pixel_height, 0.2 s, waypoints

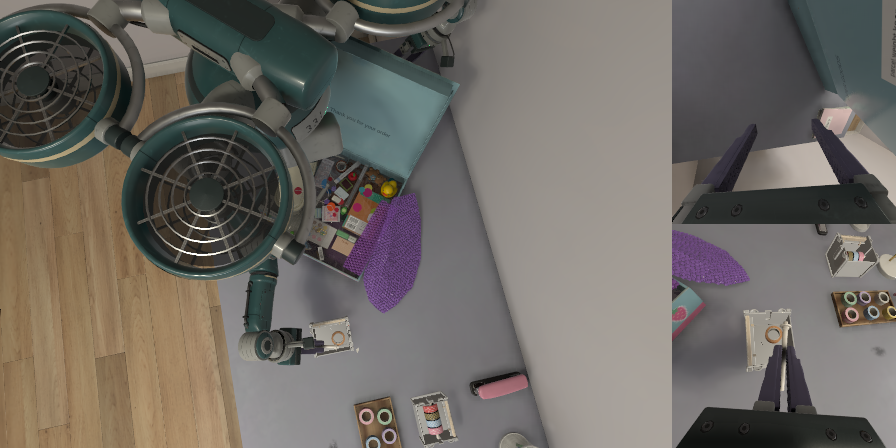R -41 1006 -136, 54 83 -12, -2 -13 -99, 6. L 158 907 592, -48 88 -5, -75 -44 -49, 80. Camera 1111, 0 98 18, 100 0 0

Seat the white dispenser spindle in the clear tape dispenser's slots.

R328338100498479501497 L393066204
